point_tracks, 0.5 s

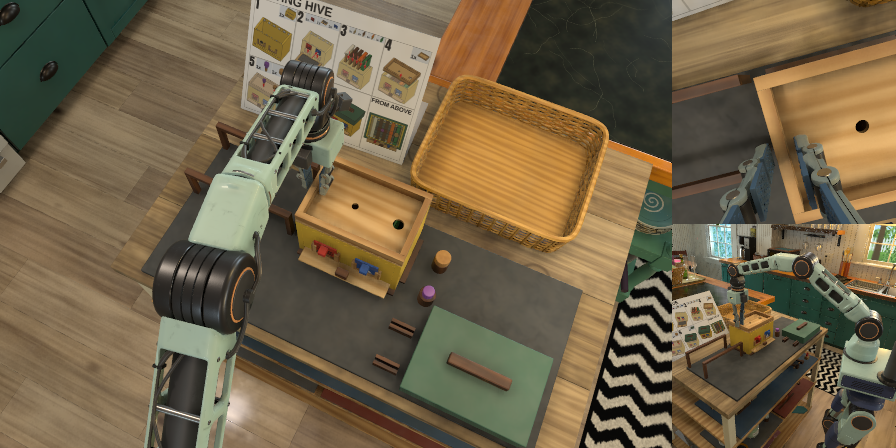R -39 -82 1074, 1 43 90, 91 38 -19, 24. Base. Camera 1131, 0 -42 -91
0: (311.6, 145.9, 0.966)
1: (304.4, 176.2, 1.078)
2: (325.2, 184.7, 1.070)
base: (0.000, 0.000, 0.000)

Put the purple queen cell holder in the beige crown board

0: (345.5, 157.8, 0.913)
1: (330.6, 190.5, 1.024)
2: (360.3, 194.8, 1.019)
